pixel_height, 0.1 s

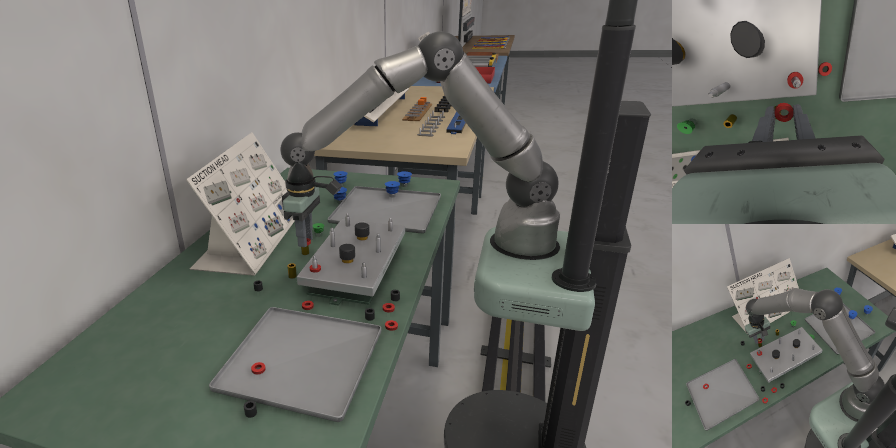R -104 569 1103, 0 100 0, -33 0 -94, 26. Base. Camera 700, -2 44 90, 100 5 0

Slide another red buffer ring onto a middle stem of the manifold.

R316224146500500499490 B500500500
